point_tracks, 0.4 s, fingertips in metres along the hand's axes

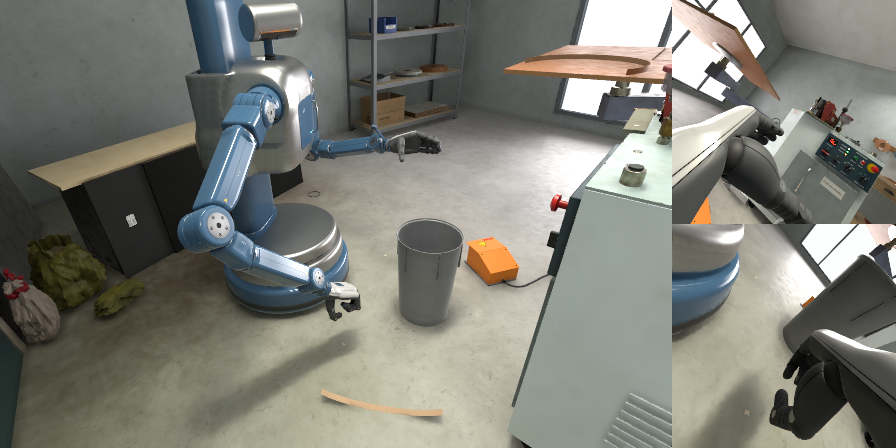R 36 362 1472, 17 89 42, 77 -39 51, 10, tips 24 44 154, 25 89 157, 9 62 106, -14 57 94, -30 55 85. L 359 -316 1600, 20 58 -79, -91 42 8, 136, tips 21 15 175, 30 -148 177, 6 -149 178, -18 -150 173, -40 -147 146. Camera 1204, -5 -86 -51
0: (338.9, 289.4, 1.421)
1: (341.1, 316.1, 1.464)
2: (346.9, 312.1, 1.479)
3 thumb: (0.024, 0.044, 0.154)
4 index: (0.025, 0.089, 0.157)
5 middle: (0.009, 0.062, 0.106)
6 ring: (-0.014, 0.057, 0.094)
7 little: (-0.030, 0.055, 0.085)
10: (408.2, 138.6, 1.695)
11: (401.4, 157.5, 1.606)
12: (434.8, 141.8, 1.593)
13 thumb: (0.021, 0.015, 0.175)
14 index: (0.030, -0.148, 0.177)
15 middle: (0.006, -0.149, 0.178)
16 ring: (-0.018, -0.150, 0.173)
17 little: (-0.040, -0.147, 0.146)

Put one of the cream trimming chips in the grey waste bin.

0: (342.7, 306.0, 1.416)
1: (342.2, 330.9, 1.466)
2: (348.0, 326.9, 1.482)
4 index: (0.025, 0.090, 0.156)
5 middle: (0.009, 0.062, 0.105)
10: (408.2, 138.7, 1.695)
11: (401.4, 157.6, 1.606)
12: (434.8, 141.8, 1.593)
